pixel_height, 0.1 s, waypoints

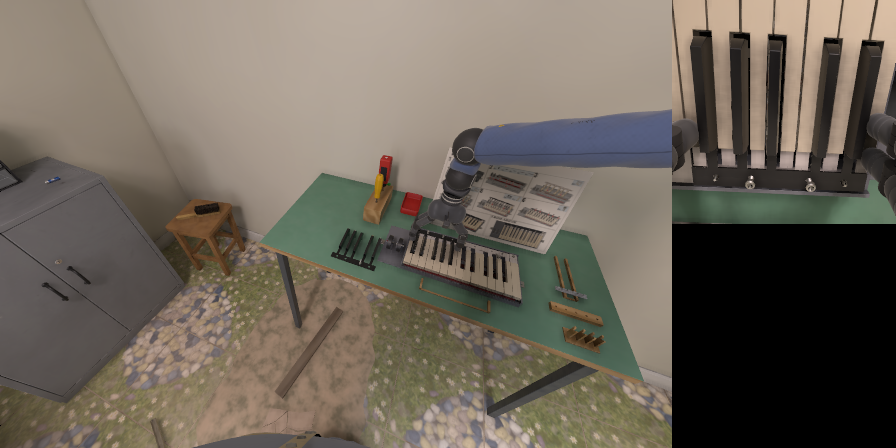R 346 653 606, -1 100 1, -91 -1 41, 130, tips 0 -78 176, 15 74 178, -15 75 178. Base. Camera 703, -1 69 73, 100 1 0

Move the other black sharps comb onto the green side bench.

R434239051500500500482t500516503i500488501m500486501 B500500500
